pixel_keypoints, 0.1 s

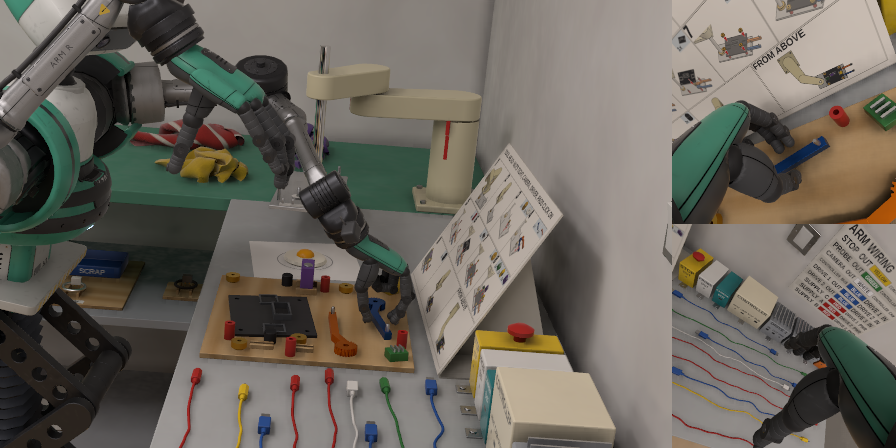R -116 -60 1215, -8 95 31, 99 9 -4, 96, tips 15 -12 123, 21 106 124, 4 106 125, -13 107 122, -28 104 102. L 72 145 1793, -8 95 31, -97 0 -24, 27, tips 15 -26 125, 24 -68 126, 7 -68 125, -10 -40 66, -21 -39 59. Base. Camera 713, 8 -95 -31

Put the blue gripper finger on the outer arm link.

R398252500 L550533501531638502556638501t500500500i500500500m500500500r500500500l500500500 B500500500
